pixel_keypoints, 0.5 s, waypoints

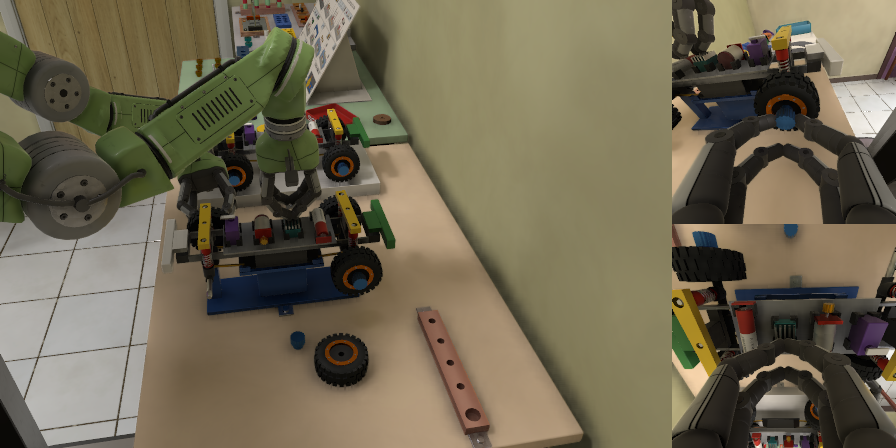R -74 -31 913, -1 71 70, -98 12 -13, 0, tips 18 -4 144, 18 5 145, -18 5 145, -18 -4 145. L -224 -3 1025, 28 83 -48, -96 28 -9, 17, tips 19 17 147, 18 -15 145, -18 -6 143, -18 5 143. Base. Camera 670, 0 -81 -58

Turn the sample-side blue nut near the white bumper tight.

R450391505459478505447480505t500528480i500460468m500459468r500541468 L360418493382494505386483490t500485494i500516493m500511495r500489495 B500500500
